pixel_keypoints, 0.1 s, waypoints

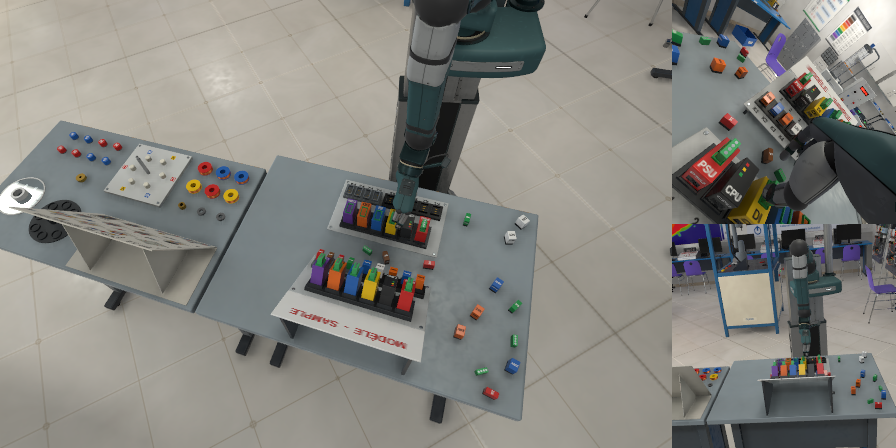R 178 -19 1082, -5 51 86, -30 81 -50, 26, tips 15 19 124, 15 74 125, 7 45 69. Base. Camera 1044, -5 -51 -86

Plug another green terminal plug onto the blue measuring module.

R606495433599525435598543437t500500501i500501500m499499505 B500500500
